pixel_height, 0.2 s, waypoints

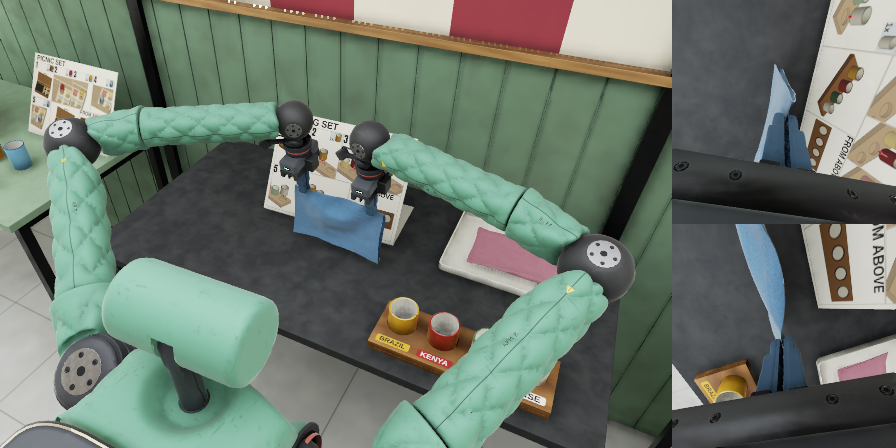R 82 771 972, 6 99 12, 48 -14 87, 2. L -86 769 1063, 6 99 12, 48 -14 87, 2. Base. Camera 971, 0 64 77, 100 1 0

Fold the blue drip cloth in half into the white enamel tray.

R395212200502500499501 L326190200501500498502 B500500500
